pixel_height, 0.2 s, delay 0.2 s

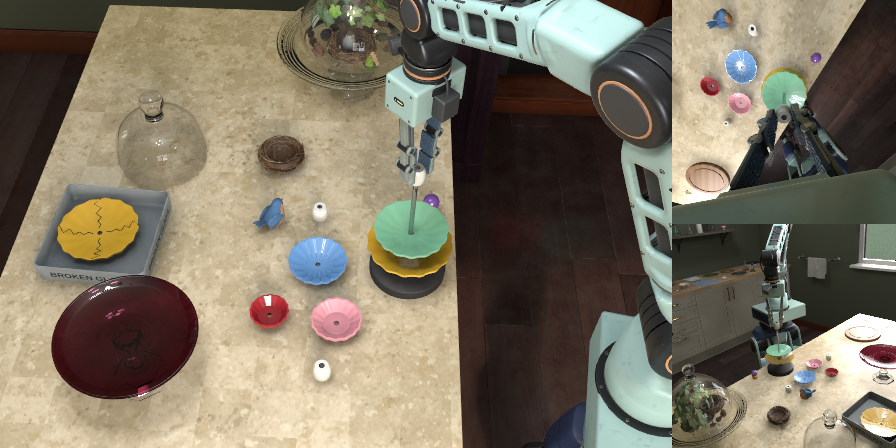R 117 887 860, 0 100 0, 76 0 65, 26. Base. Camera 1143, 0 77 64, 100 0 0

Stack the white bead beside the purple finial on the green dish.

R416168247500500500494
